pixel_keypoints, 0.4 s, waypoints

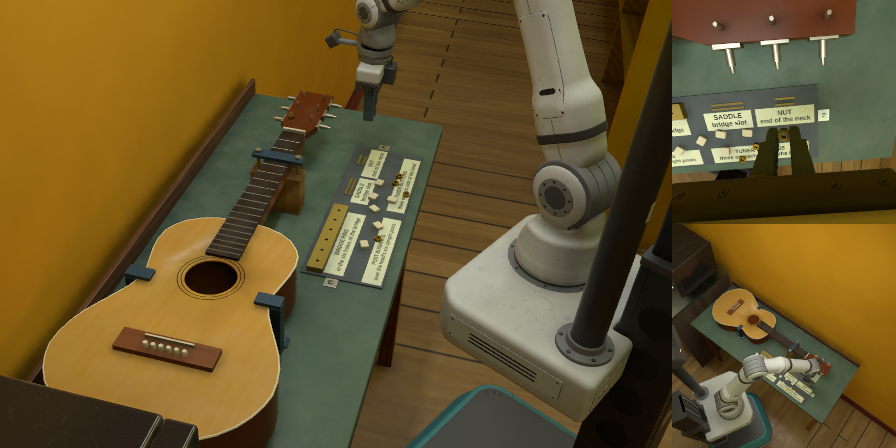R 69 -229 1645, -5 79 61, 25 -58 77, 12. Base. Camera 940, 5 -79 -61

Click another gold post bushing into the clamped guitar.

R490226502486310505488303499 B500500500
